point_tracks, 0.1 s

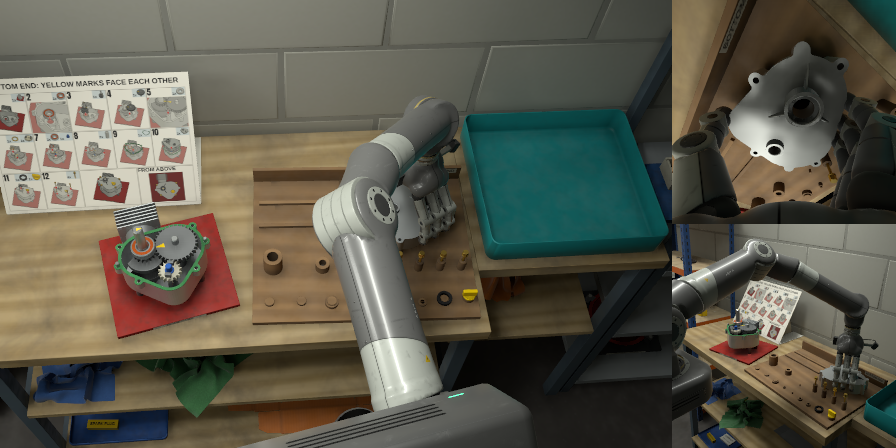R 165 -43 1680, -5 54 84, 58 70 -42, 139, tips 0 -82 177, 30 80 178, 0 80 179, -30 80 179. Base. Camera 1441, 4 -54 -84
0: (418.4, 170.3, 1.579)
1: (388.7, 178.4, 1.713)
2: (434.0, 229.1, 1.646)
3: (0.000, -0.082, 0.177)
4: (0.030, 0.080, 0.178)
5: (0.000, 0.080, 0.179)
6: (-0.030, 0.080, 0.179)
base: (0.000, 0.000, 0.000)

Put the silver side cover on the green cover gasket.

0: (419.7, 163.9, 1.561)
1: (391.7, 175.0, 1.692)
2: (433.2, 221.1, 1.632)
3: (0.000, -0.046, 0.180)
4: (0.030, 0.059, 0.181)
5: (0.000, 0.060, 0.182)
6: (-0.030, 0.061, 0.182)
